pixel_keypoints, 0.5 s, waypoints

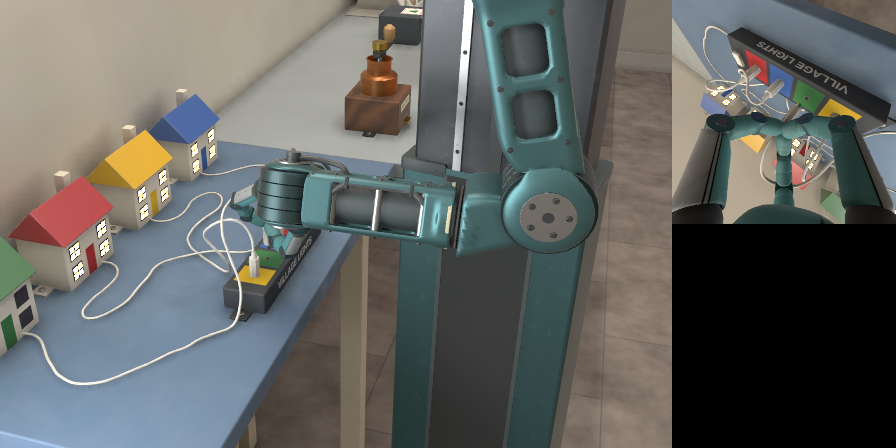R -93 1 1081, -38 33 87, -60 62 -50, 1, tips 0 -10 137, 5 3 135, -9 5 137. Base. Camera 606, 0 -88 -48

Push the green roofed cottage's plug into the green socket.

R461470506434509504426520507t500508495i494496495m511494492 B500500500
